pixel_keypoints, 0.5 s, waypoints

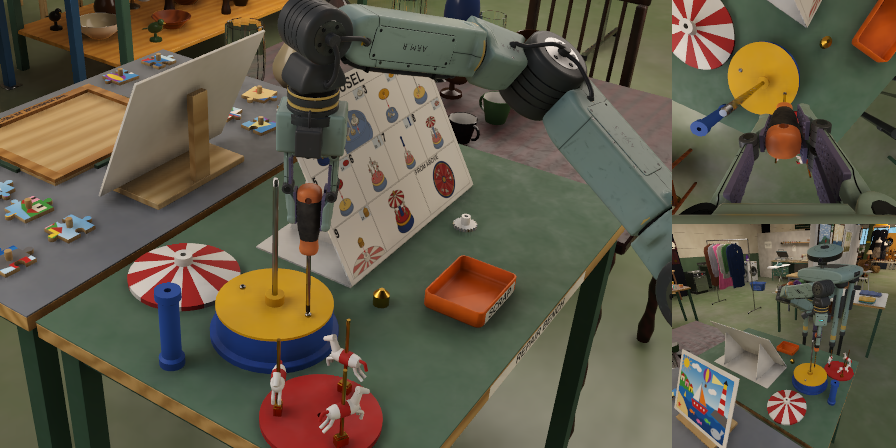R -34 -19 1187, -4 85 53, 100 8 -5, 31. Base. Camera 835, 4 -85 -52

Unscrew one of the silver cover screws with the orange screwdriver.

R476360502459488494487479510 B500500500
